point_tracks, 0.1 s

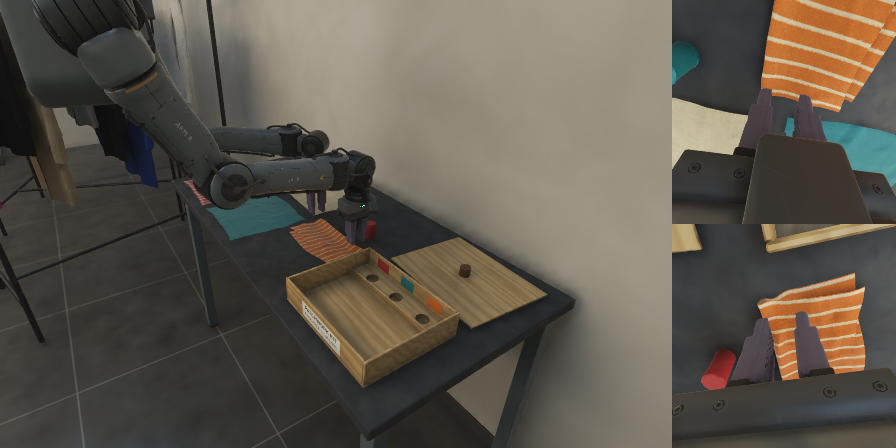R 55 37 1134, 0 87 49, -84 26 -48, 24. L -61 -49 1289, 0 87 48, -83 26 -48, 25. Base. Camera 1402, 1 -88 -48
0: (356.1, 197.1, 1.076)
1: (361.3, 234.1, 1.145)
2: (348.3, 238.5, 1.124)
10: (314.9, 171.8, 1.230)
11: (309.4, 209.3, 1.278)
12: (321.7, 205.7, 1.299)
base: (0.000, 0.000, 0.000)

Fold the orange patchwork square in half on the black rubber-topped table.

0: (348.3, 196.5, 1.069)
1: (353.6, 233.9, 1.137)
2: (341.0, 238.2, 1.117)
10: (309.3, 171.9, 1.216)
11: (304.9, 209.4, 1.265)
12: (315.5, 206.4, 1.284)
